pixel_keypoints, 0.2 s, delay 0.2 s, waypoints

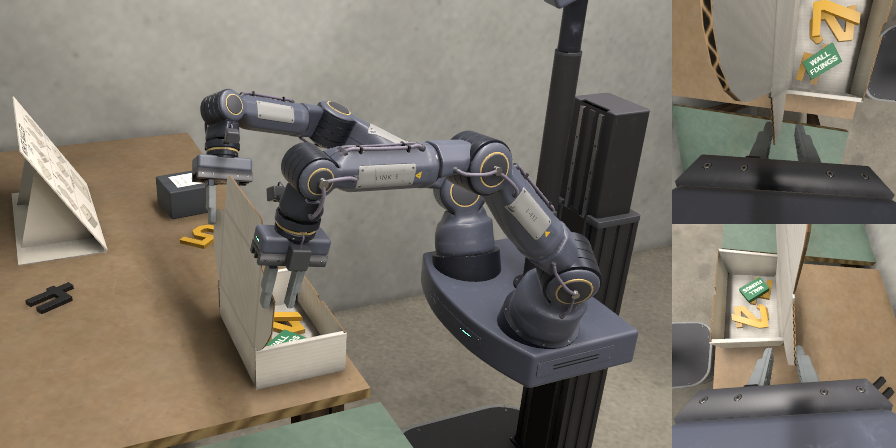R -223 -11 1529, 2 99 -16, -90 -5 -43, 30. L -92 119 1238, -24 88 40, 90 5 43, 31. Base. Camera 844, 2 -90 -43

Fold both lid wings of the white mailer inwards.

R386401500391491496382490504 L458512500447611494434611505 B500501500
